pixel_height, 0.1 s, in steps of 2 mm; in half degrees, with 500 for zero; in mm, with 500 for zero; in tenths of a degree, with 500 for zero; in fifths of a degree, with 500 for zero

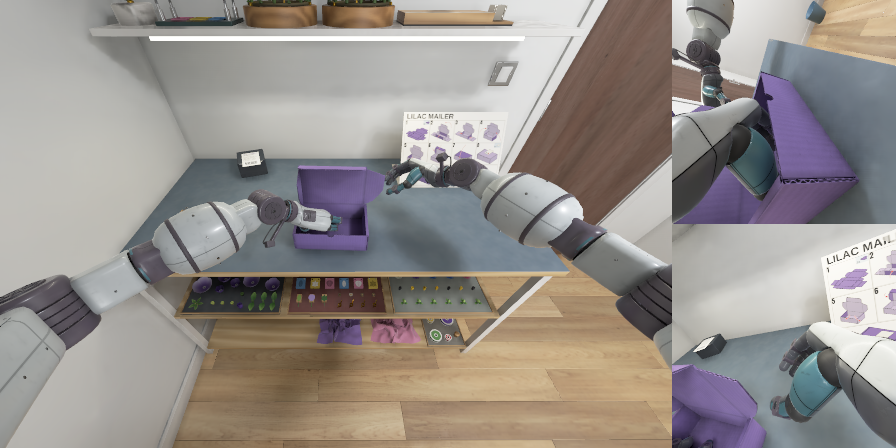R 191 498 701, -78 63 4, 4 -2 100, 46, tips 22 25 153, 30 91 155, 6 92 155. L -51 607 599, 10 80 59, -99 7 7, 56, tips 17 -20 153, 27 -95 154, 5 -96 155. Base. Head 0 45. Camera 1449, 0 70 71, 100 0 0

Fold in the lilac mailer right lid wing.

R385183472500501500500t500500500i500501500m500500500 L320230410498501502501t509500501i505499502m500500500 B500500500 E499500
